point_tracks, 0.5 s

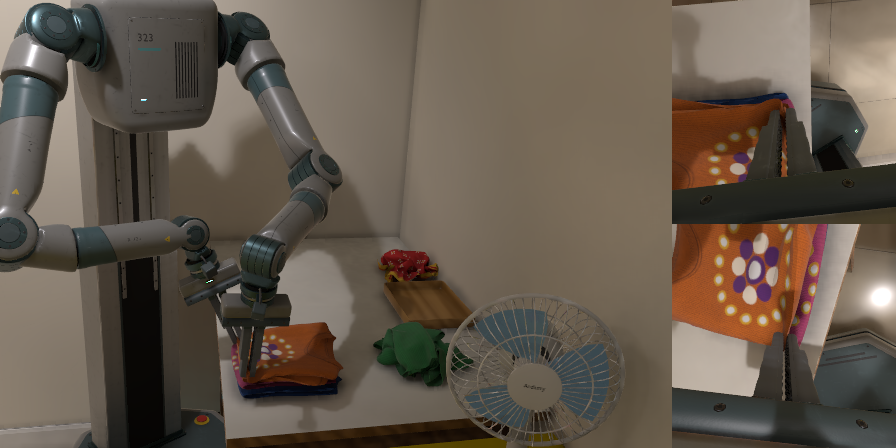R -219 247 1427, 34 88 33, -91 40 -14, 4. L -178 291 1296, -17 89 42, -95 -4 -30, 6. Base. Camera 1539, 5 -95 -32
0: (214.2, 288.7, 1.388)
1: (241.0, 332.5, 1.429)
2: (230.8, 337.1, 1.426)
10: (253.4, 318.2, 1.247)
11: (239.9, 368.2, 1.293)
12: (253.0, 367.8, 1.300)
base: (0.000, 0.000, 0.000)

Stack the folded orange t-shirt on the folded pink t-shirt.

0: (212.6, 286.9, 1.384)
1: (241.6, 329.8, 1.426)
2: (226.3, 336.7, 1.421)
10: (251.8, 315.9, 1.244)
11: (235.8, 366.1, 1.289)
12: (253.9, 365.6, 1.300)
